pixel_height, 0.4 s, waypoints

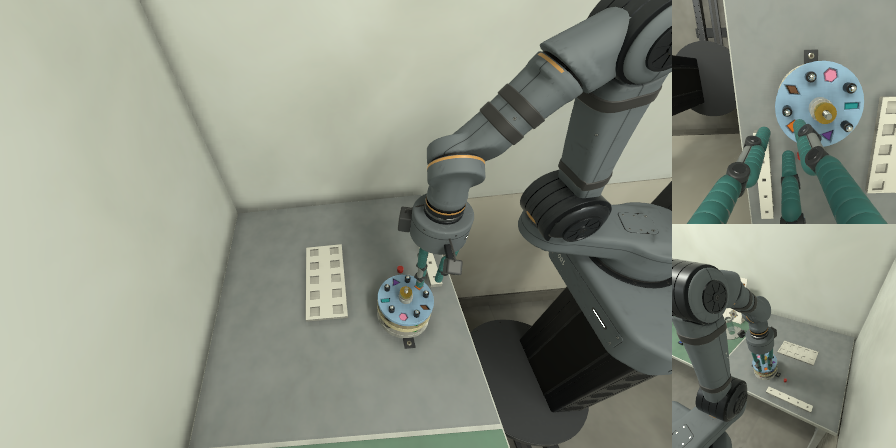R 144 594 371, -1 100 0, -72 -1 -70, 34. Base. Camera 711, -7 74 67, 100 9 0

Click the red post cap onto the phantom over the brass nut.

R405253088500500500500 B500500500
